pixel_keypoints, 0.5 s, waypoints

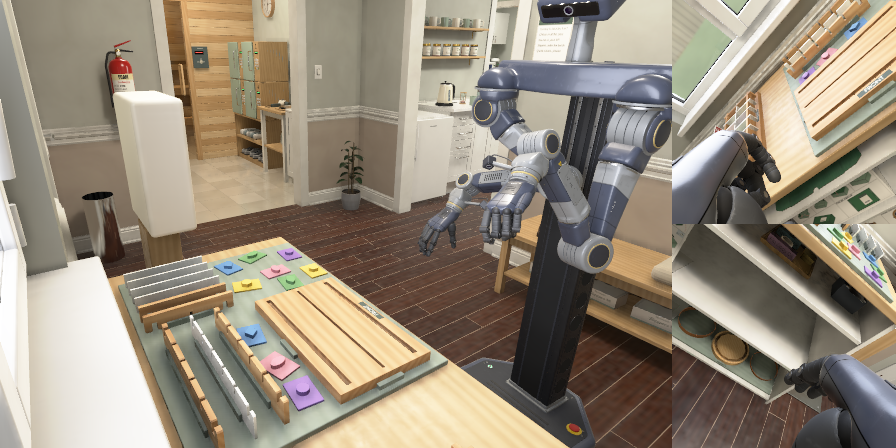R 354 84 1478, 0 93 37, -87 18 -47, 96, tips 15 -12 123, 21 106 124, 4 106 125, -13 107 122, -28 104 102. L 349 44 937, 1 98 18, 77 -12 63, 23, tips 17 -20 107, 17 -73 108, 6 -43 74, -10 -40 66, -21 -39 59. Base. Camera 1448, 1 -93 -37

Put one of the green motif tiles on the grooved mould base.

R606486500t500500500 L664467539669539550656548550t500500500i500500500m500500500r500500500l500500500
